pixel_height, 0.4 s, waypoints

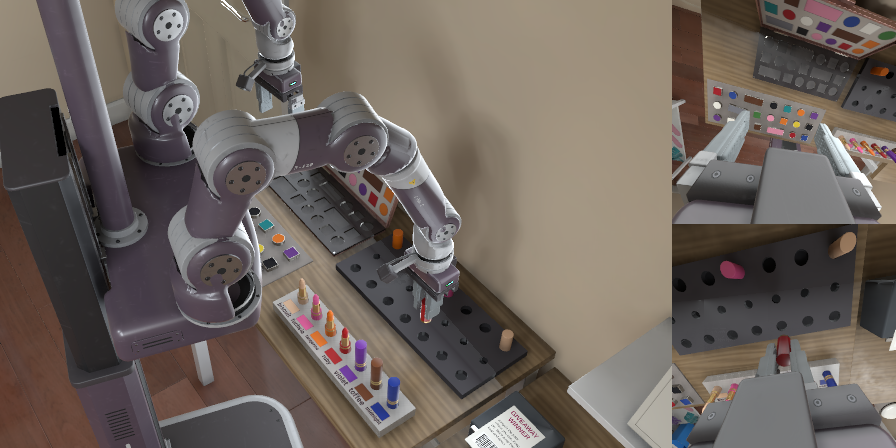R 157 1147 932, 0 100 0, 58 0 -81, 20. L -118 1006 1310, 0 100 0, 64 0 -77, 94. Base. Camera 1260, 0 71 71, 100 1 0

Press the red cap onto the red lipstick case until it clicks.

R375307132500501502480 L280116254500501499500 B501500500
